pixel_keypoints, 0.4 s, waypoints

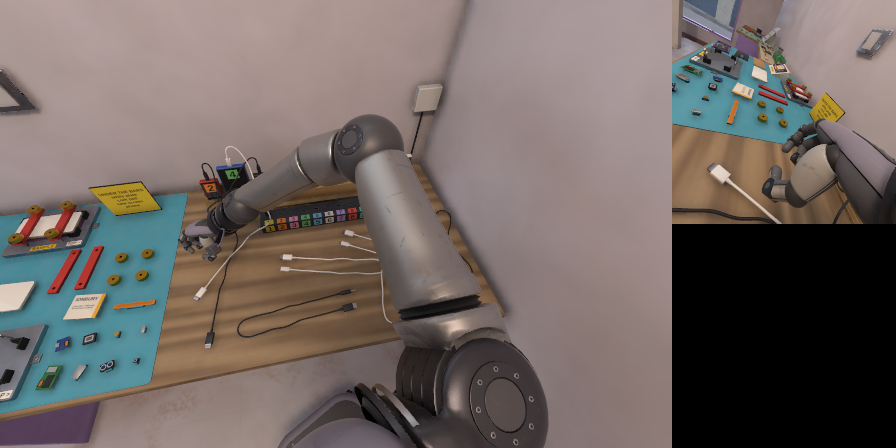R -319 74 637, -25 79 56, -92 -37 12, 12, tips 14 22 91, 15 57 92, 5 37 63, -8 33 55. Base. Head -35 52. Camera 1483, 0 -61 -79

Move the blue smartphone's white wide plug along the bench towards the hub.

R370523562372590528359580533t500500500i500500500m500500500r500500500 B500500500 E501500
